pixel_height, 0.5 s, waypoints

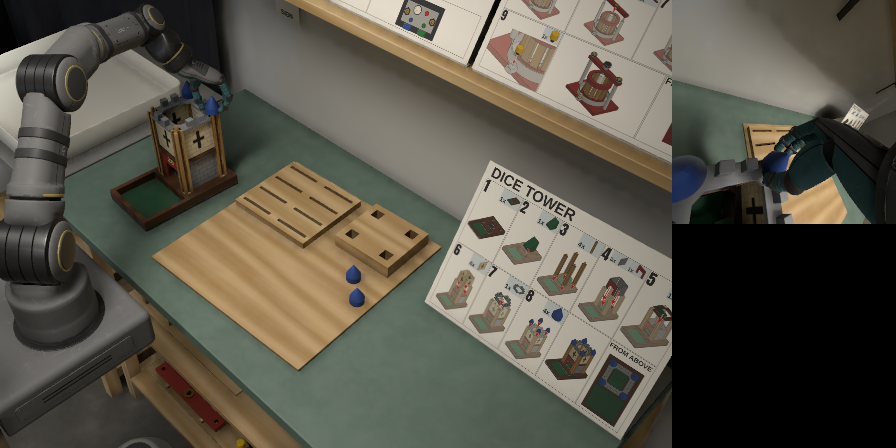R -262 909 1349, 0 100 0, 100 0 -6, 28, tips 13 18 105, 21 59 106, 5 58 105. Base. Camera 1119, 0 68 73, 100 0 0

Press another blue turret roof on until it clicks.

R210098226500500501505t500498500i499503500m500503500 B500500500
